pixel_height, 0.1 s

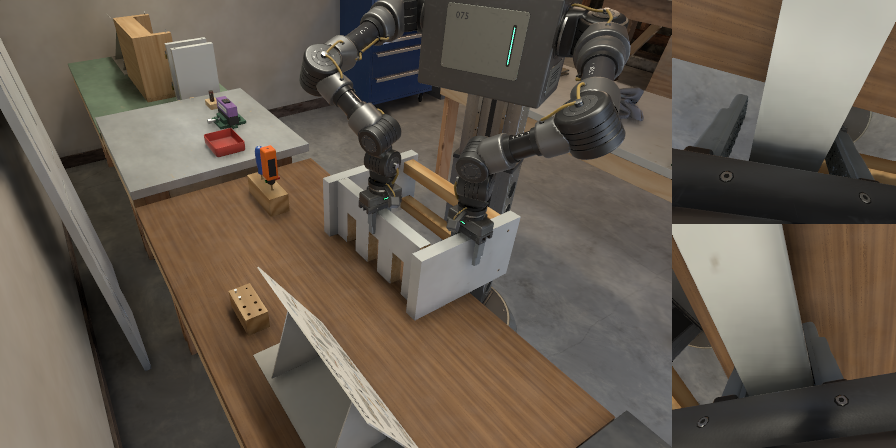R 113 797 1082, 0 100 0, -85 0 -53, 35. L 329 799 965, 3 100 -1, -55 2 84, 66. Base. Camera 937, -1 59 81, 100 1 0

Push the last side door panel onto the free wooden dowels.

R378225141500500500465 L464251143 B500500500
